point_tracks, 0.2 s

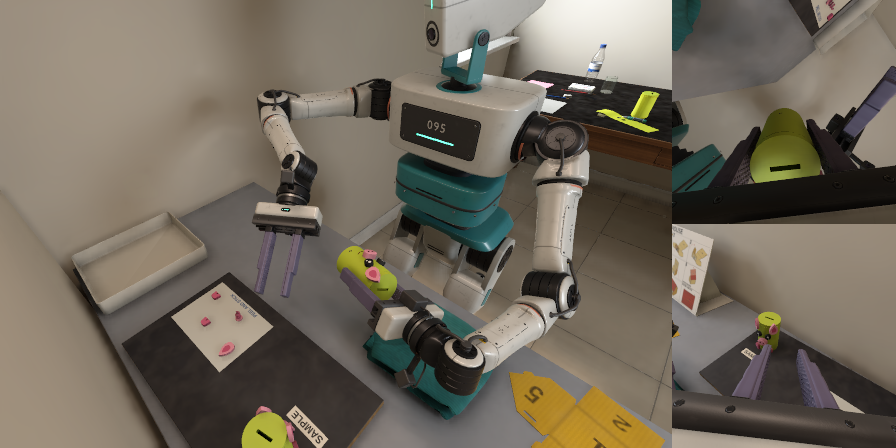R -118 121 642, -16 92 -35, -98 -9 20, 40. L 53 106 703, -50 -40 77, -82 -8 -57, 69. Base. Camera 715, -5 -78 -62
0: (285.0, 228.1, 0.683)
1: (286.8, 289.8, 0.636)
2: (257.0, 285.7, 0.648)
10: (398.2, 309.3, 0.610)
11: (343.5, 274.5, 0.677)
12: (377.1, 274.5, 0.728)
base: (0.000, 0.000, 0.000)

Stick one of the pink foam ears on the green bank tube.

0: (276.3, 246.7, 0.713)
1: (267.2, 307.2, 0.667)
2: (241.9, 298.6, 0.688)
10: (398.6, 309.7, 0.611)
11: (344.0, 280.1, 0.685)
12: (378.6, 269.2, 0.723)
